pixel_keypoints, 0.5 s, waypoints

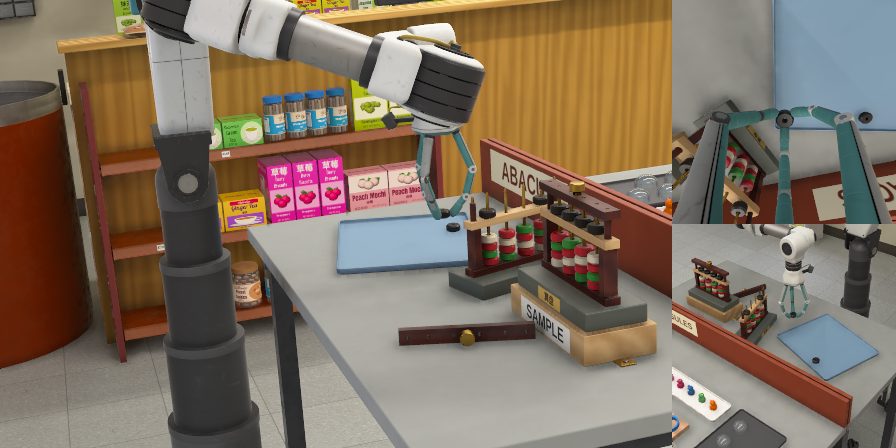R 187 -23 1906, 8 96 28, 49 -28 82, 22, tips 0 -15 199, 15 9 199, -16 10 200. Base. Camera 1468, -8 -96 -28

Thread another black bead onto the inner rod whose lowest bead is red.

R648317456648424459654418454t500513496i483491493m517488493 B500500500
